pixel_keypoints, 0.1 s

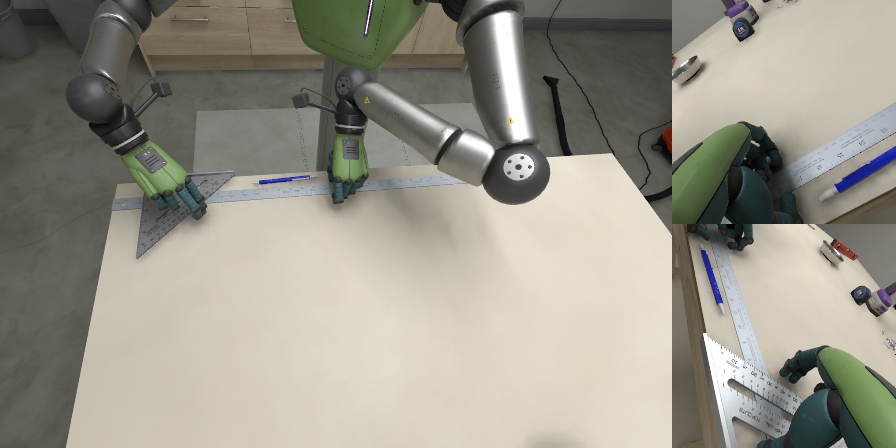R -310 -50 679, -10 51 85, 80 55 -24, 75, tips 15 2 125, 24 92 126, 6 92 126, -10 40 66, -21 39 60. L -7 -75 751, -22 51 83, -16 -86 49, 19, tips 17 -22 106, 17 -69 107, 6 -44 75, -10 -40 66, -21 -39 59. Camera 604, 10 -50 -86

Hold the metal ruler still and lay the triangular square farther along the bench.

R328405505332444506366484505t500500500i500500500m500501501l500500500 L509396502495442499497459504t500497501i500505501m500500500r500500500l501500500
